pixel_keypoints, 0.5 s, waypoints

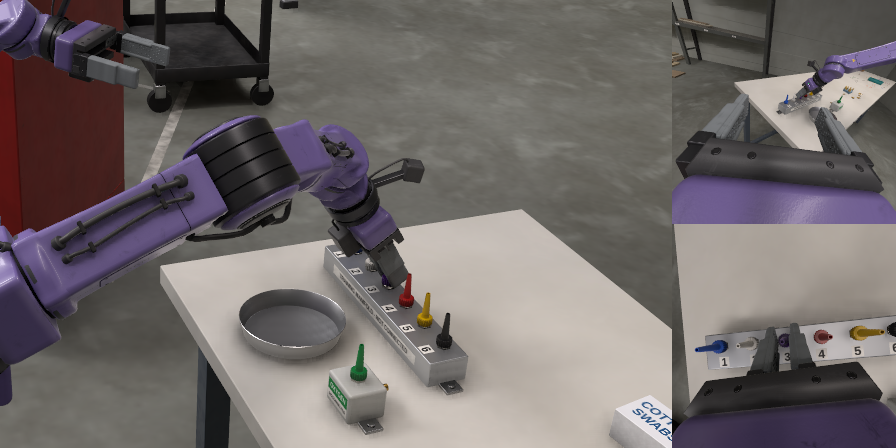R 76 63 1517, 40 66 63, 48 44 -76, 19. L -275 -229 1620, 94 29 -17, -29 43 -86, 94. Camera 819, 8 -88 -47

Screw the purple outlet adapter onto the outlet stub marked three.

R517455528557564495553575503 L236230500
